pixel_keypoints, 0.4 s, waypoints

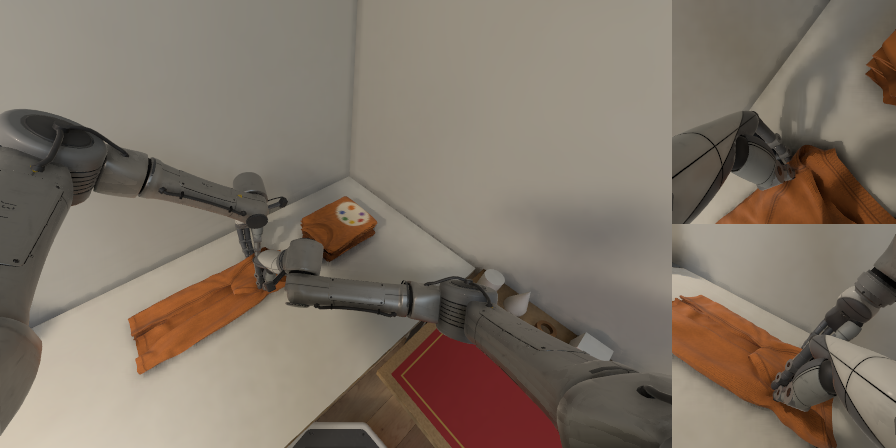R -204 172 735, -23 75 62, -70 -57 43, 0, tips 17 45 135, 27 55 136, 6 54 134, -11 52 132. L -249 87 805, 6 96 28, 54 21 -82, 0, tips 17 -42 135, 25 -58 136, 6 -57 136, -11 -51 132. Base. Head 0 46. Camera 672, 0 -69 -72

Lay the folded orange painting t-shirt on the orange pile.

R430546490430591495426584495t502518493i496489496m500497499r500500500 L412483489420539492418537492t502482493i498512496m500506497r500500500 B500500500
